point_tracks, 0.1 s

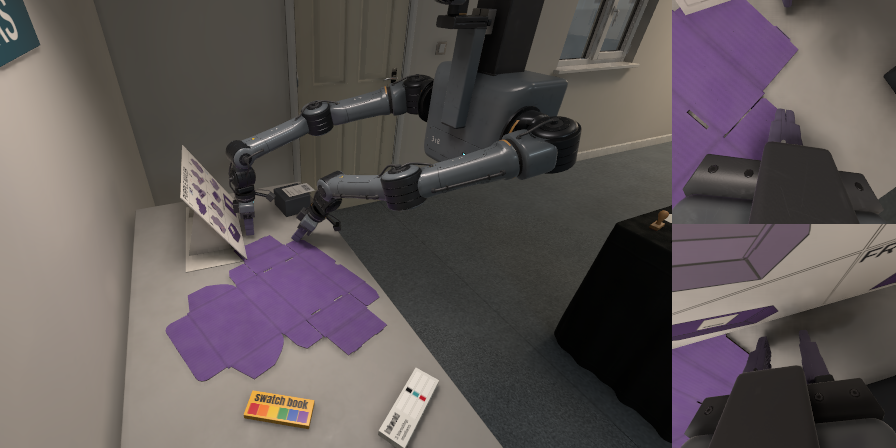R -314 15 1307, -2 83 55, -23 -54 81, 39. L -140 46 1275, -56 61 57, 25 -52 81, 0. Base. Camera 760, 2 -84 -55
0: (245.0, 198.5, 1.240)
1: (249.0, 231.7, 1.283)
2: (248.5, 222.7, 1.331)
10: (313.3, 215.0, 1.207)
11: (296.6, 234.4, 1.283)
12: (294.7, 237.5, 1.267)
base: (0.000, 0.000, 0.000)

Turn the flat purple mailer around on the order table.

0: (246.2, 204.6, 1.203)
1: (251.6, 235.8, 1.259)
2: (250.9, 231.6, 1.281)
10: (314.9, 218.2, 1.212)
11: (299.0, 237.4, 1.290)
12: (296.6, 241.3, 1.270)
